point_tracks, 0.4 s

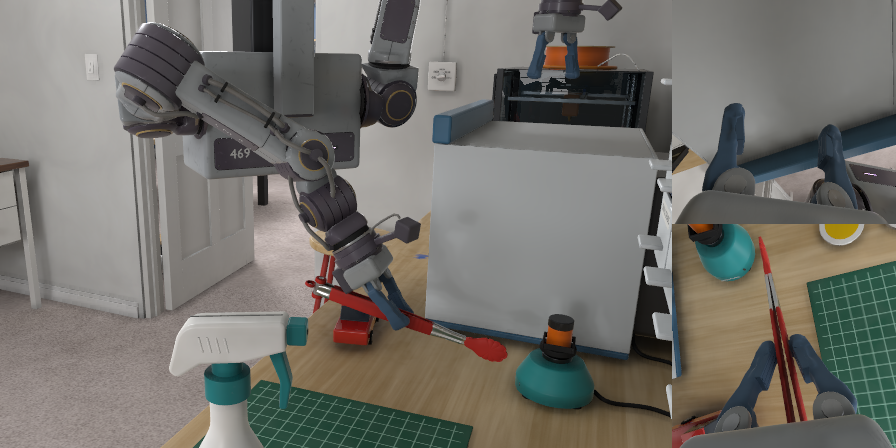R 85 121 823, 54 84 3, -33 24 -91, 11. L 368 -257 1040, -1 96 26, -89 11 -44, 72. Base. Camera 451, 1 -96 -26
0: (350.6, 238.4, 0.819)
1: (401.7, 309.7, 0.837)
2: (396.2, 318.5, 0.809)
10: (561.0, -5.1, 1.008)
11: (532.6, 70.4, 1.020)
12: (572.8, 70.5, 1.060)
base: (0.000, 0.000, 0.000)

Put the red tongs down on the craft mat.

0: (336.2, 294.0, 0.842)
1: (387.4, 360.7, 0.867)
2: (374.3, 378.8, 0.818)
10: (561.0, -5.2, 1.008)
11: (532.7, 70.4, 1.020)
12: (572.8, 70.5, 1.060)
